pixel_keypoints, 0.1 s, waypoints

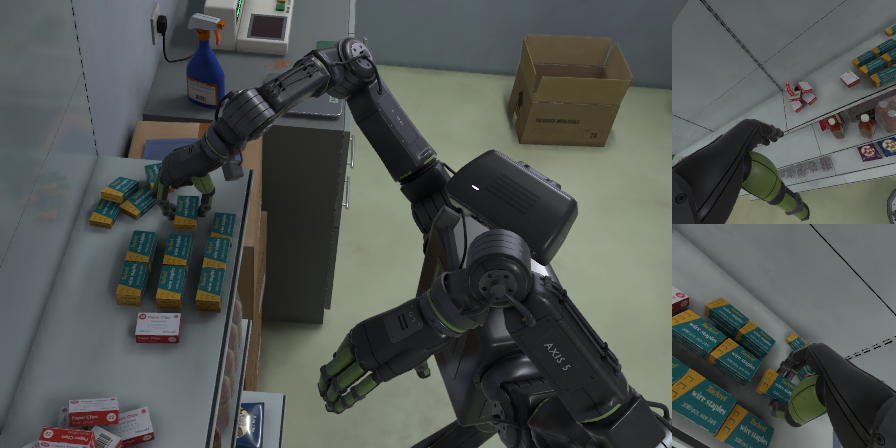R -252 -24 1411, -8 70 71, -100 -4 -7, 33, tips 15 22 124, 24 69 126, 7 70 125, -10 42 56, -22 41 51. L 47 181 992, -8 69 72, 97 -11 21, 96, tips 15 12 123, 21 -106 124, 4 -106 125, -13 -107 122, -28 -104 102. Base. Camera 2302, 8 -69 -72

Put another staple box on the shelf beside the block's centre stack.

R346400500362481499339479501t501511498i499495499m500494498r500502499l501499500 L551635500 B500500500
